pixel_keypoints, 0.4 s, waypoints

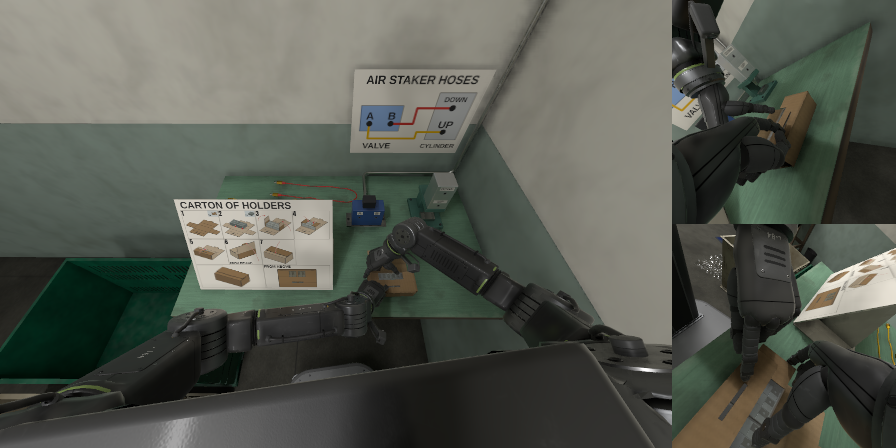R 139 157 739, 26 62 74, -97 17 19, 61, tips 13 -10 103, 13 90 104, 5 36 63, -8 34 56, -18 33 50. L 111 225 699, 6 51 86, -59 71 -38, 0, tips 28 -66 79, 25 -93 102, 4 -34 54, -8 -32 49, -18 -32 46. Base. Camera 740, 0 -58 -82

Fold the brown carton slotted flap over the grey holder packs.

R544542499560571501538575498t500500500i500500500m500500500r500501500l500500500 L540597506534617504537609504t500500500i497511504m500500500l500500500 B500500500
